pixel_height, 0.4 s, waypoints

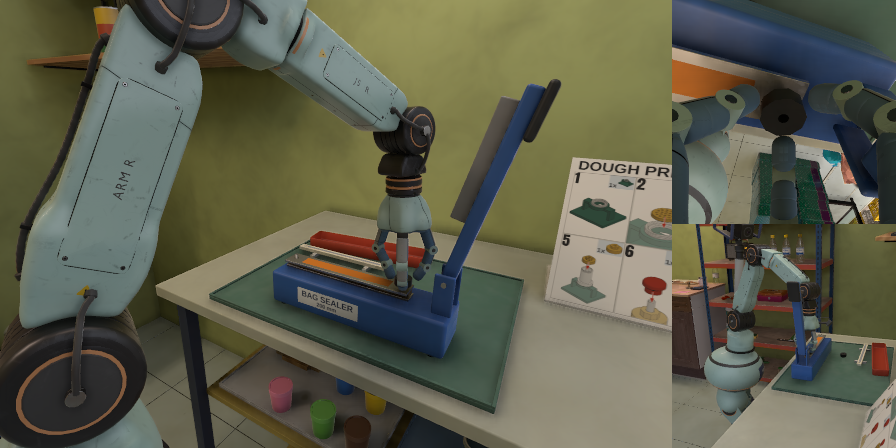R 125 296 580, 7 100 -4, 73 -8 -68, 38, tips 0 -27 147, 24 13 146, -24 13 146. Base. Camera 423, 0 33 95, 100 -1 0

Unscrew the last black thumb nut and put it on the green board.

R402275126507602497498t500503499i498499500m502499500 B500500500
